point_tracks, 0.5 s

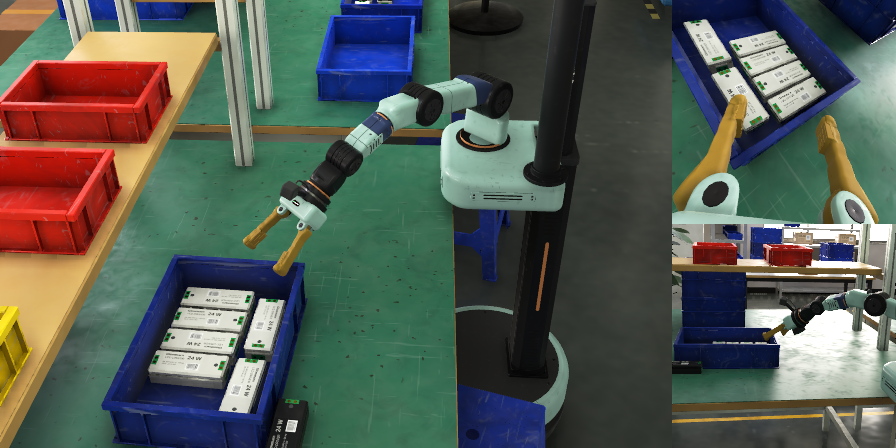R -126 54 1492, -63 78 -3, -60 -46 65, 85. Camera 1038, -3 -80 -59
0: (307.4, 201.5, 1.495)
1: (282.0, 267.1, 1.457)
2: (250.4, 239.1, 1.526)

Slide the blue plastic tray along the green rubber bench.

0: (325.7, 212.5, 1.481)
1: (277.1, 260.3, 1.473)
2: (269.8, 244.8, 1.510)
